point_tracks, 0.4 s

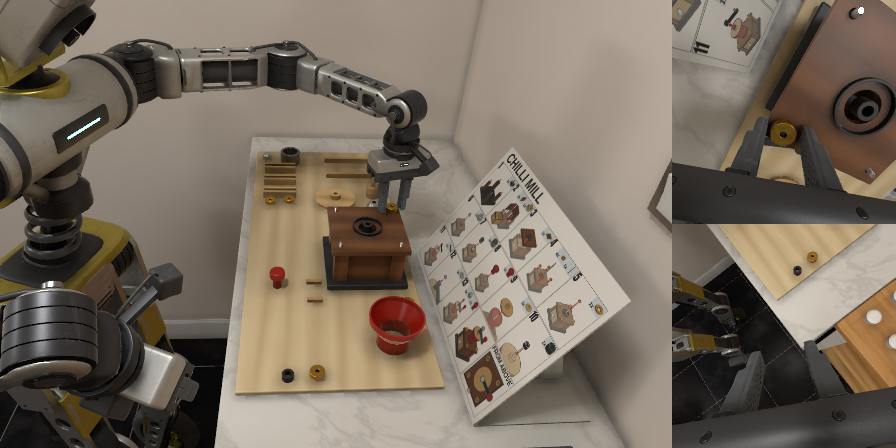R -186 175 572, 13 43 89, 93 25 -26, 42. L 115 -40 1064, -6 81 58, -93 16 -32, 34. Camera 706, 6 -81 -58
0: (111.0, 359.8, 0.465)
1: (143.7, 372.0, 0.580)
2: (191.0, 390.5, 0.564)
10: (398.6, 151.6, 0.994)
11: (379.0, 205.5, 1.055)
12: (402.6, 201.6, 1.073)

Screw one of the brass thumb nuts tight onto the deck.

0: (110.9, 359.5, 0.465)
1: (143.6, 371.8, 0.580)
2: (190.9, 390.3, 0.564)
10: (398.4, 151.6, 0.994)
11: (387.5, 210.3, 1.043)
12: (394.1, 197.1, 1.085)
